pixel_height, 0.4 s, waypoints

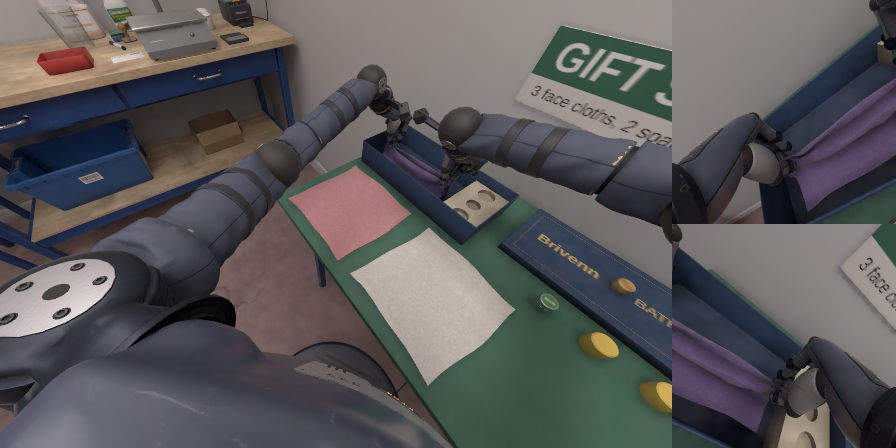R 310 423 460, 4 100 2, 80 -5 60, 4, tips 16 23 124, 21 42 123, 6 43 123, -10 43 56, -22 42 51. L 185 426 625, 3 100 2, -84 4 -54, 2, tips 17 -32 125, 24 -49 125, 6 -49 125, -10 -43 56, -22 -42 51. Base. Camera 496, 0 81 58, 100 0 0

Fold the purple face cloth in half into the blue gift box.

R452179049502500496496t501531490i497490495m498490494r500500500l500500500 L398144047503500496498t502466485i494517492m499515491r500500499l500500501 B500500500
